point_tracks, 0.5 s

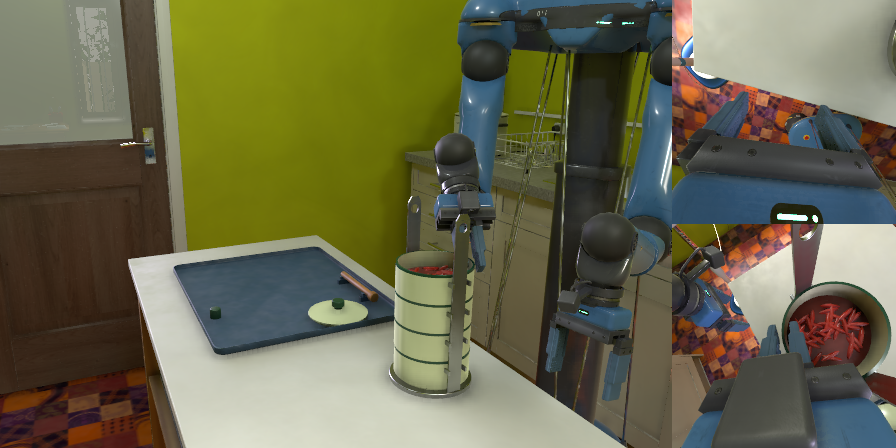R 227 65 969, 3 88 -47, -100 2 -3, 18. L 383 239 904, -12 98 15, -49 -19 85, 94. Base. Camera 533, 0 -96 -27
0: (461.2, 200.0, 1.026)
1: (481.9, 261.6, 0.970)
2: (459.6, 262.1, 0.969)
10: (594.8, 302.3, 0.886)
11: (551.0, 361.7, 0.953)
12: (613.4, 392.2, 0.856)
base: (0.000, 0.000, 0.000)

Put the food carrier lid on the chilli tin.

0: (457.6, 179.3, 1.041)
1: (477.0, 238.9, 0.984)
2: (454.9, 239.2, 0.983)
10: (594.8, 302.2, 0.886)
11: (551.0, 361.7, 0.953)
12: (613.3, 392.1, 0.856)
